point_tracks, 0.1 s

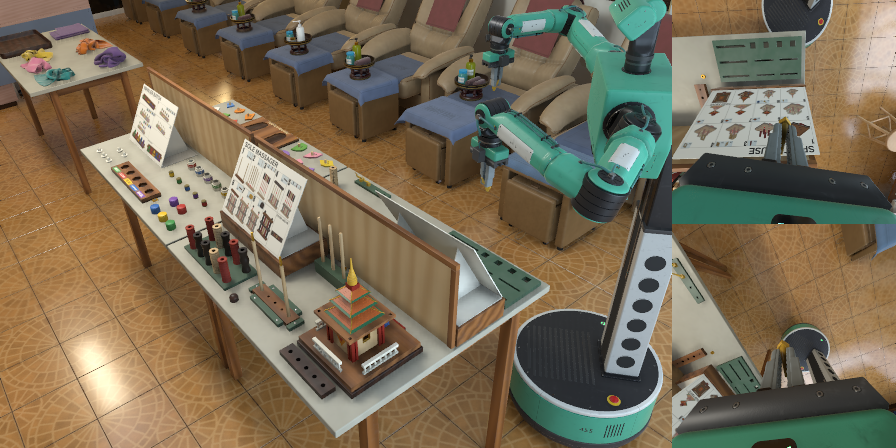R 605 -535 2250, 6 82 57, 92 -27 30, 8. L 426 -122 1683, 7 82 57, 41 50 -76, 8. Base. Camera 2166, -7 -82 -57
0: (498.0, 50.2, 2.182)
1: (491.8, 82.3, 2.246)
2: (498.1, 80.7, 2.254)
10: (489.0, 142.1, 1.615)
11: (488.5, 182.3, 1.673)
12: (482.5, 177.8, 1.694)
base: (0.000, 0.000, 0.000)

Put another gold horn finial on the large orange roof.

0: (497.9, 50.2, 2.182)
1: (492.7, 82.0, 2.247)
2: (497.2, 80.9, 2.253)
10: (488.9, 142.0, 1.615)
11: (487.6, 181.5, 1.676)
12: (483.3, 178.4, 1.691)
base: (-0.048, 0.040, -0.008)
